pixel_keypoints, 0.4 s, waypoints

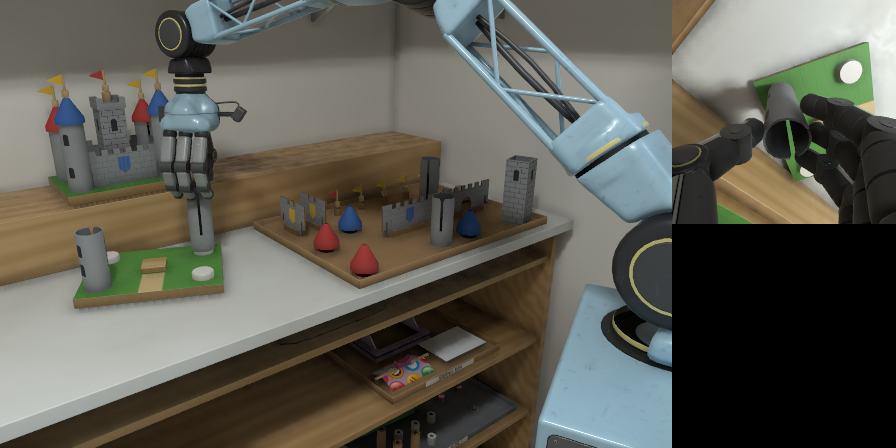R -269 -75 1092, 0 96 28, -16 28 -95, 41, tips 0 -31 176, 30 24 177, 0 33 179, -30 23 177. Camera 455, -2 -94 -34

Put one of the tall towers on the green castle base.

R357354502368442500356452505t500499500i500501500m500501500r500500499
